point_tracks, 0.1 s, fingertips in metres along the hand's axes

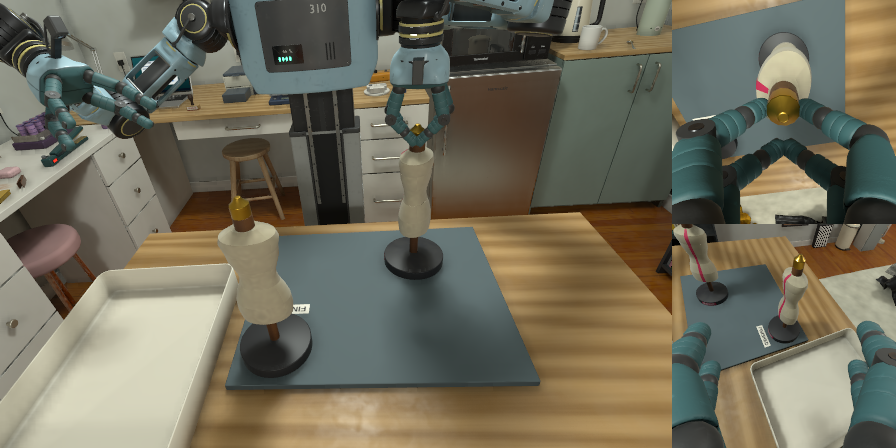R -335 -152 565, 78 62 -10, -44 43 -79, 112, tips 19 -66 131, 19 66 131, -19 66 131, -19 -66 131. L 129 -140 603, 9 82 57, 97 6 -24, 18, tips 19 16 129, 19 -18 130, -19 -5 127, -19 5 127. Base. Camera 1322, -9 -82 -56
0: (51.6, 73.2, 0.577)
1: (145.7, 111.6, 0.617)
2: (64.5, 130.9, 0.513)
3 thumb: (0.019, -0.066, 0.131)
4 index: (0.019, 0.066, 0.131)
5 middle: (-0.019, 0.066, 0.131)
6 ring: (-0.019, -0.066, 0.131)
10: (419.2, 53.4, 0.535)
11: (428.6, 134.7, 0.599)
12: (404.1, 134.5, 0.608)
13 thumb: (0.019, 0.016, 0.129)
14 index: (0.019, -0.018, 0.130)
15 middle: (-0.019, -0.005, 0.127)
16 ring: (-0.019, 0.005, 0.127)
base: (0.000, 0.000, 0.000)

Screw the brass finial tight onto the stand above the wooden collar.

0: (51.5, 73.0, 0.576)
1: (145.7, 111.4, 0.617)
2: (64.4, 130.8, 0.513)
10: (414.4, 54.4, 0.538)
11: (419.0, 136.2, 0.600)
12: (405.4, 134.1, 0.612)
13 thumb: (0.019, -0.004, 0.120)
14 index: (0.019, 0.017, 0.111)
15 middle: (-0.019, 0.015, 0.113)
16 ring: (-0.019, -0.016, 0.113)
